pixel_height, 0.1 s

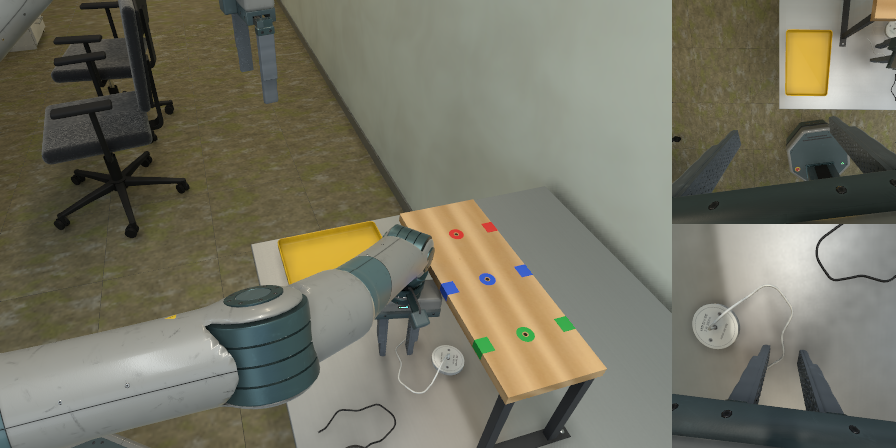R 108 795 535, 1 100 0, -100 1 -4, 40. L -144 391 828, 0 100 0, 42 0 -91, 128. Camera 807, 0 67 74, 100 1 0

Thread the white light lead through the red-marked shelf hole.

R395346012500500500460 L257078416500500500500
